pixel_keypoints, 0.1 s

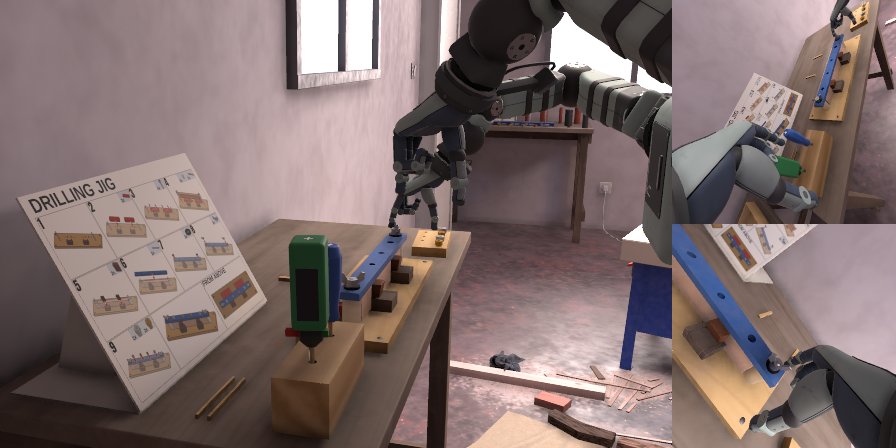R 156 0 1417, -1 97 23, -99 -5 16, 50, tips 13 -2 105, 13 84 105, 5 37 62, -9 34 56. L 104 -39 794, -1 97 24, 69 18 -70, 48, tips 13 2 105, 12 -80 106, 5 -36 62, -9 -34 55. Base. Camera 432, 0 -97 -23

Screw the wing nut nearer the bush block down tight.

R581411500595500500564497500t500501500i500496501m500500500r500500500 L594287500612454502569442498t500499500i500501500m500500500r500500500 B500500500
